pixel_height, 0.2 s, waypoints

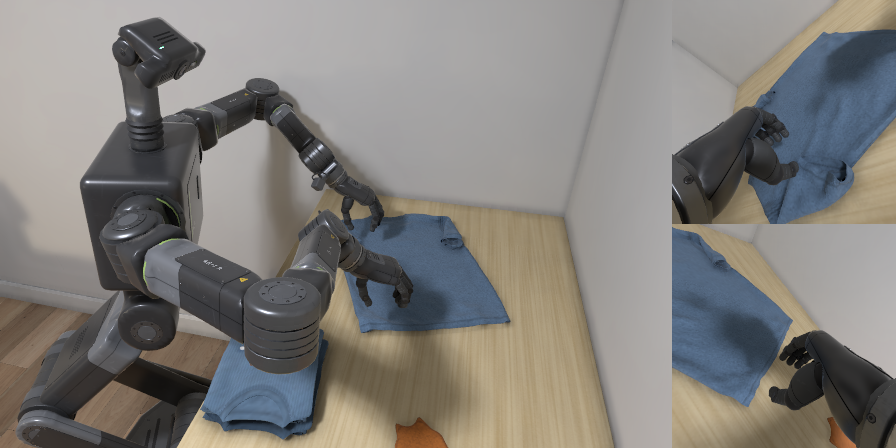R 92 694 806, 10 99 3, 98 -10 18, 45, tips 15 17 124, 21 77 125, 4 77 125, -12 78 122, -28 80 109. L 63 724 1131, 7 100 -1, -99 7 15, 42, tips 15 -19 124, 21 -75 125, 4 -75 125, -13 -75 122, -27 -77 109. Base. Camera 791, 0 54 84, 100 1 0

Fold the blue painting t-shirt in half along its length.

R366307060500504503499t500500500m500500500r500500500l500500500 L361229054500500500501t500500500i500500500m500500500r500500500l500500500 B500500500
